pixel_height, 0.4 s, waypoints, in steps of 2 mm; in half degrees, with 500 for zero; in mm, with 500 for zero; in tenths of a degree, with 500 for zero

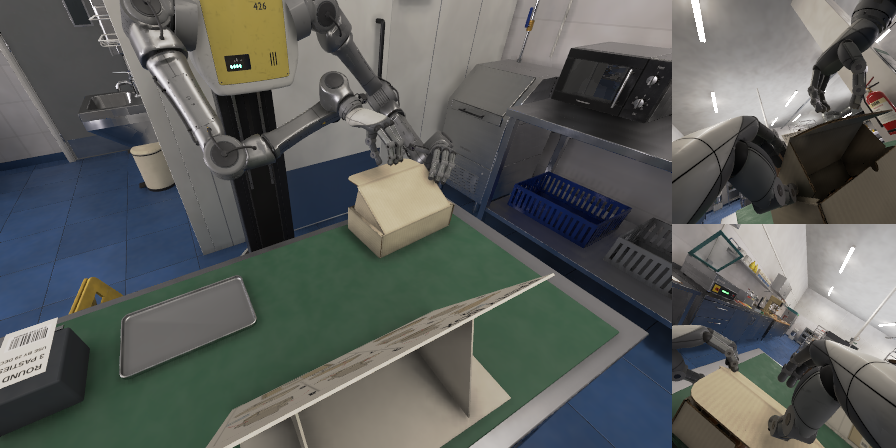R 130 366 737, 32 90 -29, 58 -42 -70, 49, tips 13 18 134, 25 83 136, 6 84 135, -12 83 131. L 261 447 756, -33 51 -80, -6 83 55, 33, tips 15 -28 134, 25 -79 135, 6 -76 135, -11 -73 131. Base. Camera 1420, -1 62 78, 100 2 0

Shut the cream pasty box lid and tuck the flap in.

R389170509500500500499t500500500i500500500m500500500r500500500 L430181485500500500501t500503500i500503499m500501500r500500500 B500500500
